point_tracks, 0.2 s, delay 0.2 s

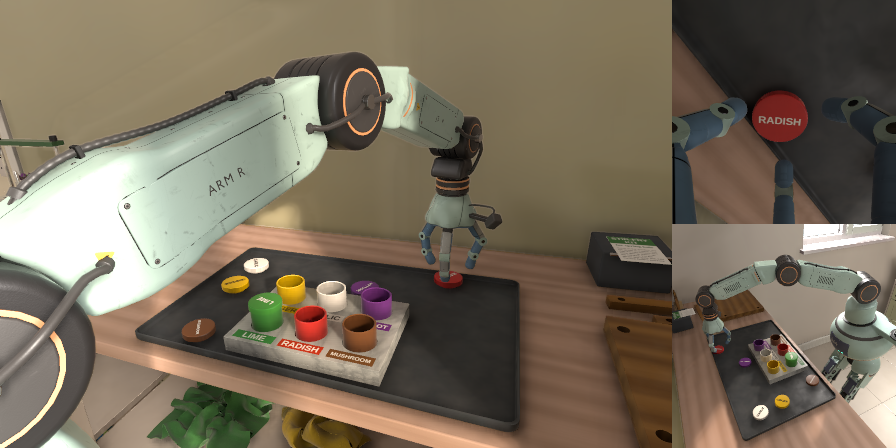R 223 81 830, 5 93 35, -99 10 -11, 70, tips 0 -43 146, 37 22 147, -37 21 146. Base. Camera 1267, -5 -94 -35
0: (450.4, 206.2, 0.788)
1: (469.4, 261.3, 0.835)
2: (425.8, 266.2, 0.825)
3: (0.000, -0.043, 0.146)
4: (0.037, 0.022, 0.147)
5: (-0.037, 0.021, 0.146)
base: (0.000, 0.000, 0.000)

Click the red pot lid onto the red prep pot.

0: (450.1, 213.9, 0.793)
1: (469.2, 268.2, 0.840)
2: (425.6, 273.2, 0.831)
5: (-0.038, 0.022, 0.146)
